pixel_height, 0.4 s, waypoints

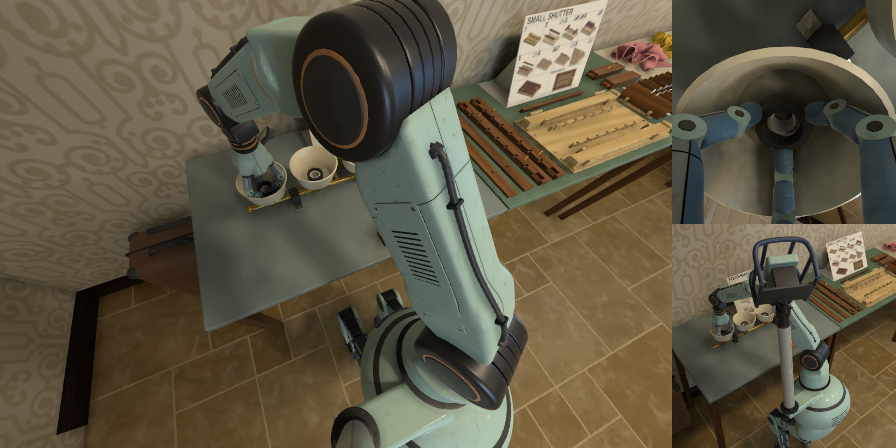R -204 514 397, 0 100 -1, 59 -1 -81, 41, tips 0 -29 146, 24 14 146, -25 14 146. Base. Head -22 62. Camera 625, 0 88 47, 100 0 0

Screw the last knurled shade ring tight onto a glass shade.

R264186109500582500485t500513495i484489492m517491493 B500500500
